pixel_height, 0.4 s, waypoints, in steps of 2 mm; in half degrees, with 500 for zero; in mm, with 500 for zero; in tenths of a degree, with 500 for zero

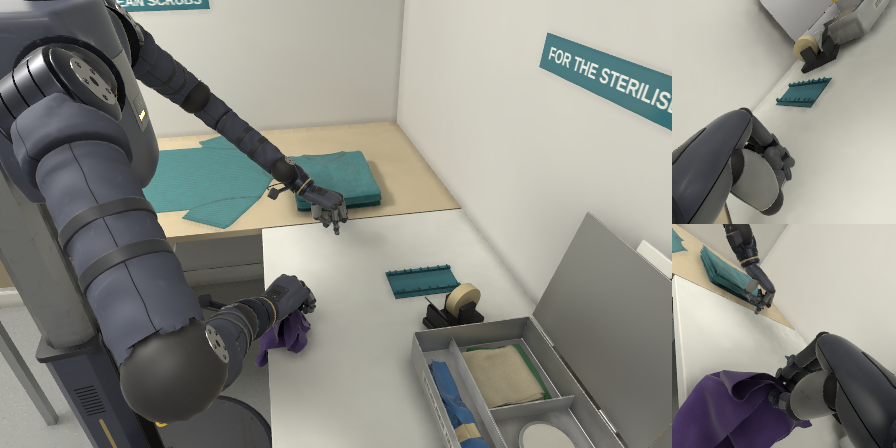R -96 663 680, 23 88 42, 41 -48 78, 1, tips 16 34 125, 22 51 126, 4 50 126, -13 47 122, -28 49 109. L -7 704 1014, 31 94 -15, -85 34 40, 0, tips 21 -45 81, 17 -48 125, 6 -44 74, -10 -40 67, -22 -39 60. Base. Camera 1611, -1 56 83, 100 1 0

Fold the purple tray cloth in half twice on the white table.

R286306474501507500499t500513496i499492497m501496498r500500500l500500500 L335230454t500500500i500500500m500500501r500500500l500500500 B500500500
